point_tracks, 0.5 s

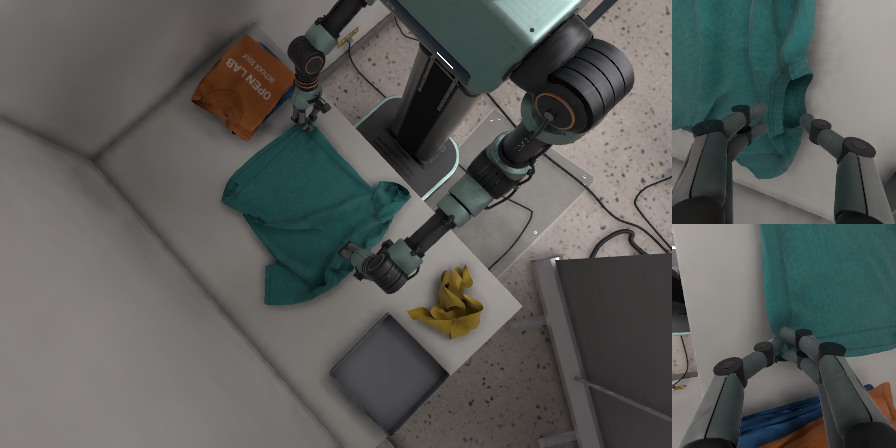R -78 -279 1317, -4 49 87, -70 61 -37, 0, tips 0 -9 146, 12 3 148, -12 3 146. L 46 96 1257, -28 -4 96, 64 73 22, 35, tips 0 27 146, 12 -26 147, -12 -26 147. Base. Camera 1322, 0 -10 -99
0: (306.3, 90.8, 1.212)
1: (309.6, 120.6, 1.320)
2: (304.4, 124.4, 1.313)
3: (0.000, -0.009, 0.146)
4: (0.012, 0.003, 0.148)
5: (-0.012, 0.003, 0.146)
10: (368.0, 265.2, 1.142)
11: (358.8, 266.7, 1.263)
12: (345.7, 251.9, 1.251)
13: (0.000, 0.027, 0.146)
14: (0.012, -0.026, 0.147)
15: (-0.012, -0.026, 0.147)
base: (0.000, 0.000, 0.000)

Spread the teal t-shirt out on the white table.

0: (306.2, 90.8, 1.212)
1: (309.6, 120.6, 1.320)
2: (304.3, 124.5, 1.313)
3: (0.000, 0.007, 0.138)
4: (0.012, -0.011, 0.141)
5: (-0.012, -0.006, 0.142)
10: (366.5, 265.7, 1.172)
11: (352.4, 261.3, 1.290)
12: (343.5, 251.2, 1.276)
13: (0.000, 0.023, 0.145)
14: (0.012, -0.022, 0.147)
15: (-0.012, -0.022, 0.147)
